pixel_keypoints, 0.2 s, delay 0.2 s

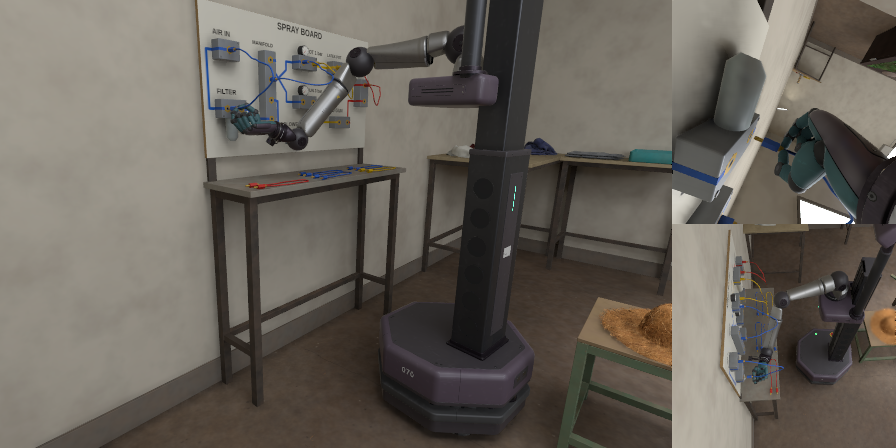R -317 -374 1265, -54 -75 -38, -54 65 -53, 0, tips 17 36 107, 19 52 108, 7 45 63, -10 43 56, -22 42 51. Base. Camera 996, 2 -97 -25

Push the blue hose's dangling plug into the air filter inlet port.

R421370506t501506497i501494496m500500500r500500500l501499500 B500500500
